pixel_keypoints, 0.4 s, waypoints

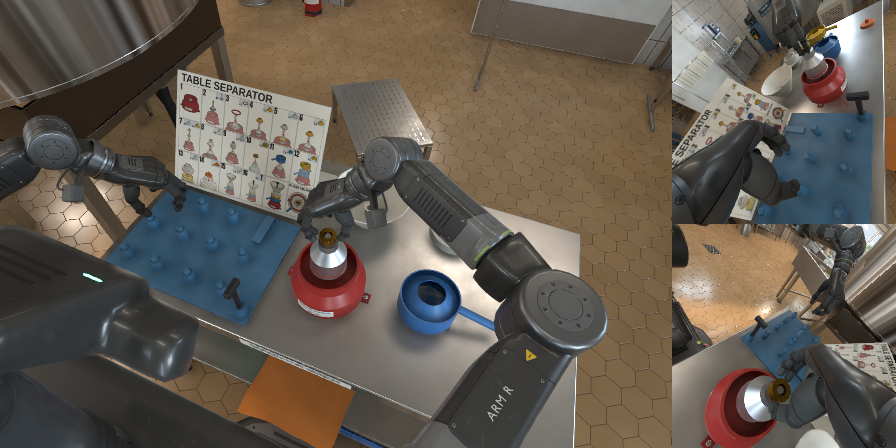R -17 20 760, 0 61 79, -99 -10 7, 38, tips 15 20 125, 24 74 126, 7 73 125, -10 40 66, -22 39 59. L -354 -33 797, -1 60 80, -92 30 -24, 42, tips 15 -18 125, 23 -75 126, 6 -75 125, -10 -40 66, -22 -39 59. Base. Camera 810, 1 -61 -79

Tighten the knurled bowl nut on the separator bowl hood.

R489452501500504517479524486t500499500i500500500r500500500l500500500 L303411501t500500499i500500500m500500500r500500500l501500499 B500500500
